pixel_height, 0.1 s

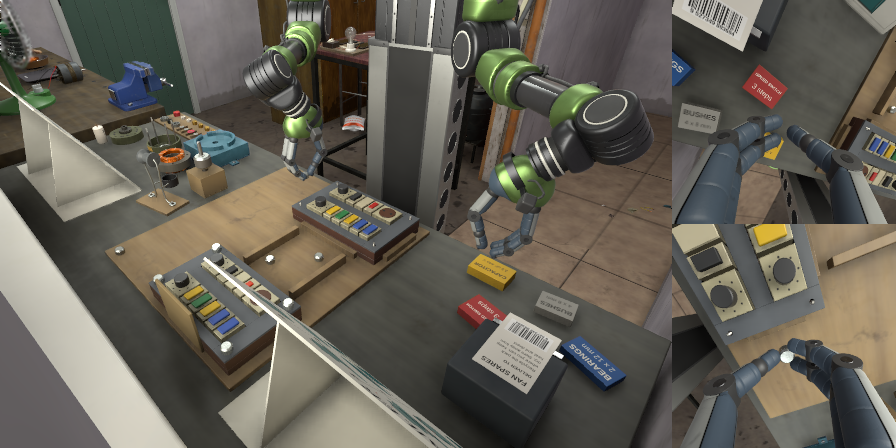R -83 461 849, -2 100 -5, -86 -4 -51, 8, tips 0 -12 145, 12 12 146, -12 13 147. L 241 428 527, -24 97 -5, -90 -20 40, 5, tips 0 12 146, 12 -10 147, -12 -10 147. Base. Camera 558, -2 59 81, 100 3 0

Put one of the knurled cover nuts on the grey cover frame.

R328167095505480498492t500506498i500496498m500494498 L490242129500500500501t500500500i500500500m500500499 B500500500
